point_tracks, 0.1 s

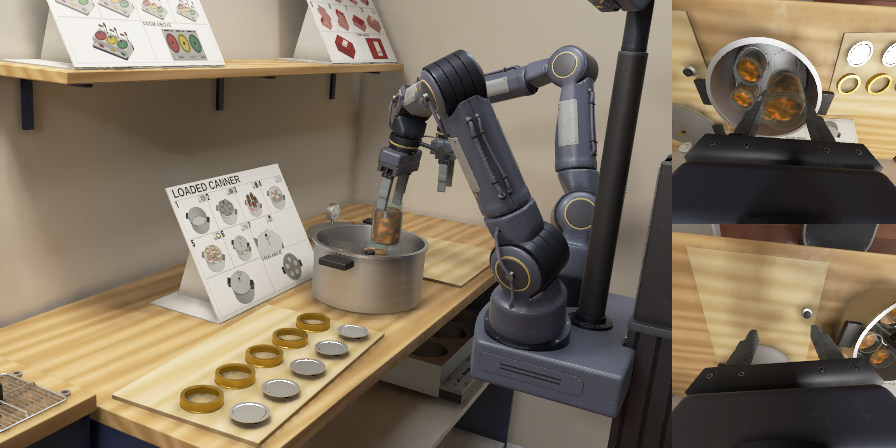R 285 -103 1976, -7 97 25, -33 21 -92, 76. L 119 -49 1663, -21 92 33, -52 18 -83, 61. Base. Camera 613, 7 -97 -25
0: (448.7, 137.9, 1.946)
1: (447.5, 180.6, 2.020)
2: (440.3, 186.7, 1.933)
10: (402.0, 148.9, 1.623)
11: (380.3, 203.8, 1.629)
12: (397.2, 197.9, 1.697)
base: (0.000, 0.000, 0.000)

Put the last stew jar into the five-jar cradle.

0: (448.7, 138.0, 1.947)
1: (447.5, 180.6, 2.021)
2: (440.3, 186.7, 1.933)
10: (400.9, 157.1, 1.626)
11: (380.6, 211.3, 1.638)
12: (394.9, 206.1, 1.695)
